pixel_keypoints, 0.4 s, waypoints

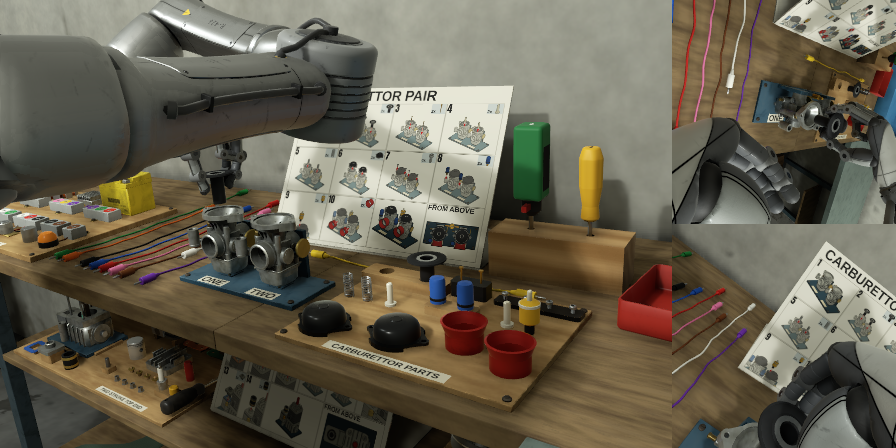R -188 -68 1014, 8 95 30, 61 -29 74, 32, tips 14 24 134, 26 76 135, 7 68 135, -11 45 64. L -404 -183 1088, 26 9 -96, -54 -81 -22, 22, tips 15 -31 134, 25 -69 136, 6 -70 135, -11 -70 131. Base. Camera 1204, -8 -95 -30

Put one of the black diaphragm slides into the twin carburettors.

R375344501375460512393451501t499504499i500498500m500498499r500500500 L268345500253320499271355500t500500501i500500500r500500500 B500500500
